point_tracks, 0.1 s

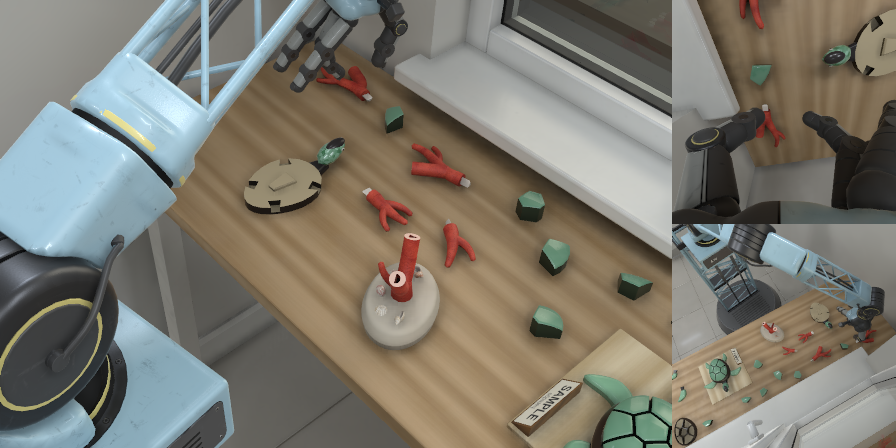R 37 -264 1435, -2 72 70, -88 31 -35, 51, tips 0 -38 175, 30 125 157, 0 36 178, -30 124 157. Base. Camera 945, 1 -71 -71
0: (360.9, -6.0, 1.352)
1: (376.8, 55.0, 1.448)
2: (338.5, 65.9, 1.423)
3: (0.000, -0.038, 0.175)
4: (0.030, 0.125, 0.157)
5: (0.000, 0.036, 0.178)
6: (-0.030, 0.124, 0.157)
base: (0.000, 0.000, 0.000)

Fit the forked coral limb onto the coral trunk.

0: (363.8, -3.3, 1.396)
1: (378.9, 54.4, 1.494)
2: (342.9, 66.8, 1.467)
5: (0.000, 0.036, 0.177)
